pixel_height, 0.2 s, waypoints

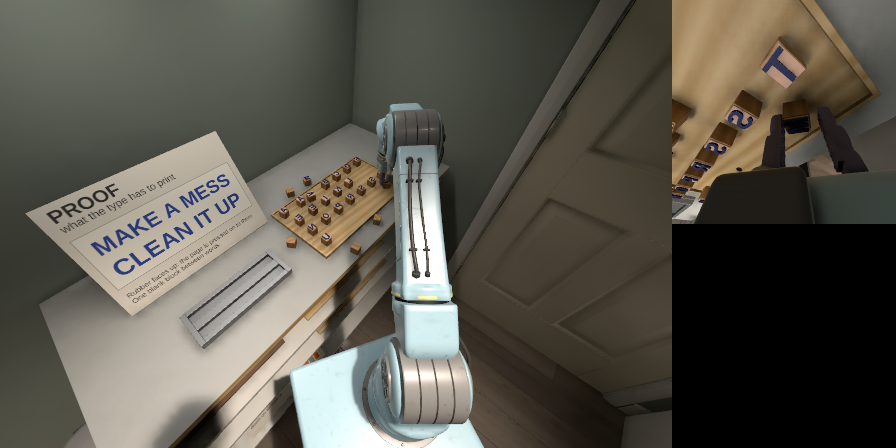R 168 609 736, 0 100 -1, 98 0 20, 34. Head -18 49. Camera 645, 0 75 66, 100 0 0

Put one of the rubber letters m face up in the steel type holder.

R382180037500499500500
